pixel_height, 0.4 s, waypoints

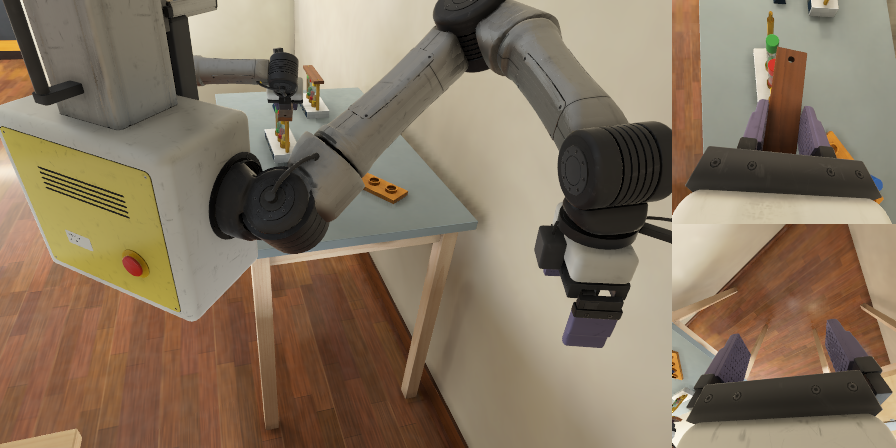R 283 350 359, 15 99 3, -17 6 -98, 94. L -120 464 1228, -4 70 71, 100 0 5, 37. Base. Camera 658, 3 58 81, 100 -5 0

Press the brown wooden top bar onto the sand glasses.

R572298308 L280092189501477500488 B500500500
